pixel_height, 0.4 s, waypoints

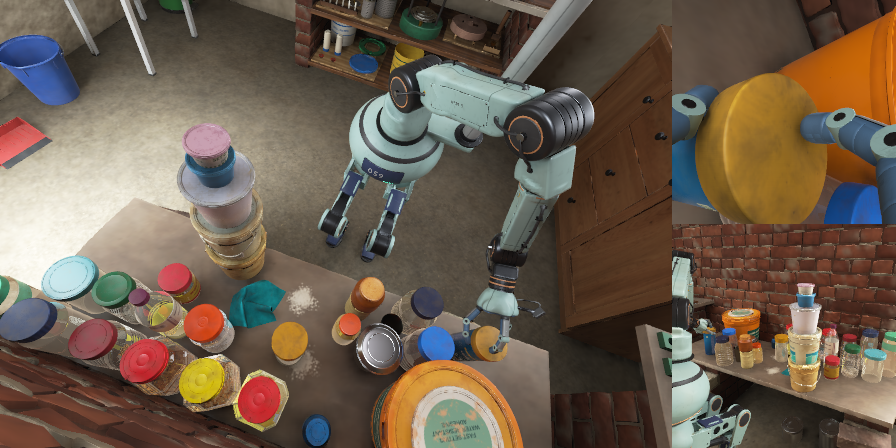R 505 786 127, -10 55 -83, -89 -42 -18, 62, tips 0 -51 146, 16 12 144, -40 25 146. Base. Camera 977, 11 86 50, 99 -13 0

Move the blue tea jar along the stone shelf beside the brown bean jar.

R486344180494500501485t499527495i500500500m525468486 B500500500
